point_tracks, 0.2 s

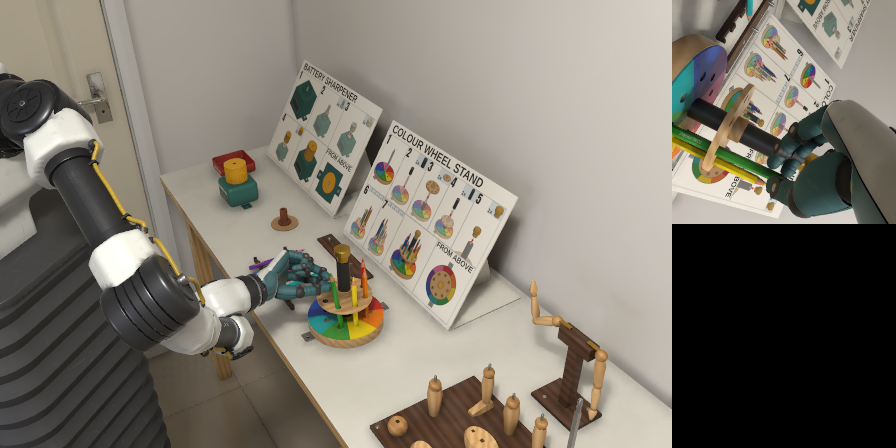R -22 114 1296, 98 11 15, -6 -55 83, 4, tips 15 38 124, 24 57 125, 6 57 125, -9 40 65, -21 39 58. Base. Camera 1746, -5 -83 -55
0: (259.9, 276.8, 1.278)
1: (323.5, 286.9, 1.285)
2: (322.8, 278.9, 1.306)
3: (0.015, 0.038, 0.124)
4: (0.024, 0.057, 0.125)
5: (0.006, 0.057, 0.125)
6: (-0.009, 0.040, 0.065)
7: (-0.021, 0.039, 0.058)
base: (0.000, 0.000, 0.000)

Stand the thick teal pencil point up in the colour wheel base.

0: (263.2, 276.0, 1.280)
1: (326.7, 286.1, 1.287)
2: (325.9, 277.9, 1.308)
3: (0.015, 0.037, 0.124)
6: (-0.009, 0.040, 0.066)
7: (-0.021, 0.039, 0.059)
